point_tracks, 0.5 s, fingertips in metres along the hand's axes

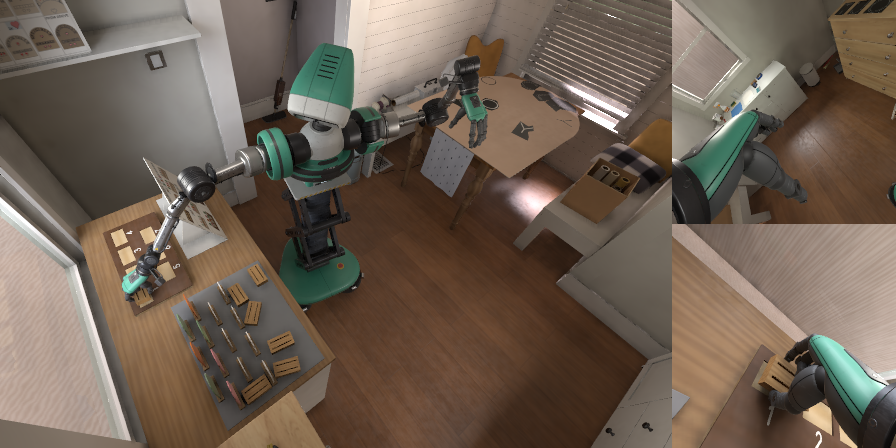R -769 282 1264, -15 60 79, -78 41 -47, 29, tips 15 17 124, 15 77 125, 6 45 63, -10 42 56, -22 41 51. L 447 -317 1137, -6 61 79, -45 -73 52, 96, tips 15 12 123, 21 -106 124, 4 -106 125, -13 -107 122, -28 -104 102. Base. Camera 1268, 6 -61 -79
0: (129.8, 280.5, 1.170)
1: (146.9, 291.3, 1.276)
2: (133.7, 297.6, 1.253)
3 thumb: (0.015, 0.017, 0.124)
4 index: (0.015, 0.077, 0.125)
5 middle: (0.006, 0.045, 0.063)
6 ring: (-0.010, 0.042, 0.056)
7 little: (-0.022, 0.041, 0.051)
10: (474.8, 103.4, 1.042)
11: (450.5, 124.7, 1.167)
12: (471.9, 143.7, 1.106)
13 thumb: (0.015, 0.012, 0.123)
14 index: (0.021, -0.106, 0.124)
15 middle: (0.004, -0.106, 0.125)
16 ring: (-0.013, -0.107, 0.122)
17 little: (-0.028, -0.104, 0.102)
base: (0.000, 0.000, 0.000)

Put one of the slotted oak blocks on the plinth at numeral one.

0: (130.0, 281.4, 1.168)
1: (144.9, 292.7, 1.271)
2: (136.0, 297.1, 1.255)
3 thumb: (0.016, 0.029, 0.122)
4 index: (0.016, 0.065, 0.123)
6 ring: (-0.011, 0.043, 0.056)
10: (474.7, 103.2, 1.042)
11: (450.5, 124.5, 1.167)
12: (471.8, 143.5, 1.107)
